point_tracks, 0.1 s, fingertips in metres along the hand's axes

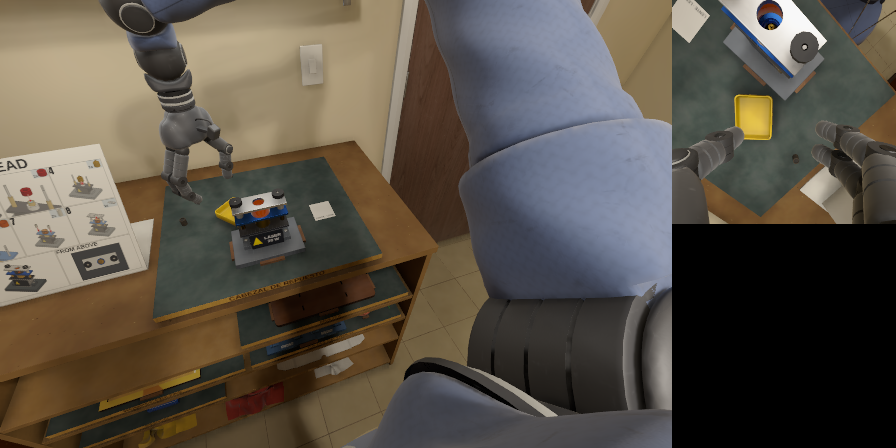R -299 -95 684, 1 74 68, -51 58 -63, 83, tips 0 -59 177, 15 47 178, -15 46 178. Base. Camera 587, 0 -71 -70
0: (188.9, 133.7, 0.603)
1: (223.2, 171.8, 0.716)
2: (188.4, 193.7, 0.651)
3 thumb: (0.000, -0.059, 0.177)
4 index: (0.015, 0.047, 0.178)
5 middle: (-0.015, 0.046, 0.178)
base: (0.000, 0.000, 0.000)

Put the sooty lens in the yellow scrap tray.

0: (175.7, 141.2, 0.622)
1: (205.4, 178.3, 0.732)
2: (182.3, 197.6, 0.674)
3 thumb: (0.000, -0.050, 0.177)
4 index: (0.015, 0.035, 0.178)
5 middle: (-0.015, 0.034, 0.178)
